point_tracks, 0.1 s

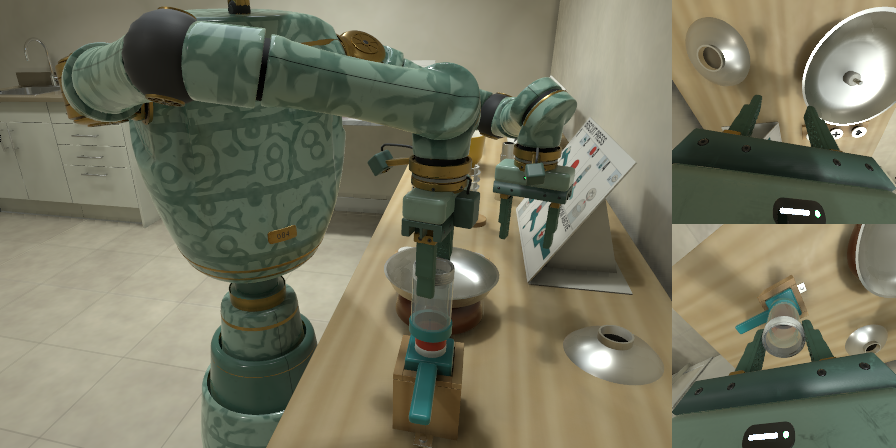R 122 65 604, 3 92 38, 49 -34 80, 50. L 317 19 810, 3 92 40, -82 -20 54, 60. Base. Camera 1318, -4 -92 -39
0: (437.9, 183.5, 0.558)
1: (423.3, 288.1, 0.576)
2: (441.7, 263.9, 0.632)
10: (534.1, 165.1, 0.762)
11: (500.7, 229.3, 0.831)
12: (550.0, 239.6, 0.788)
base: (0.000, 0.000, 0.000)

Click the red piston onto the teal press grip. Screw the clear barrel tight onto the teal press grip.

0: (437.3, 193.7, 0.564)
1: (424.3, 295.0, 0.586)
2: (439.9, 273.8, 0.633)
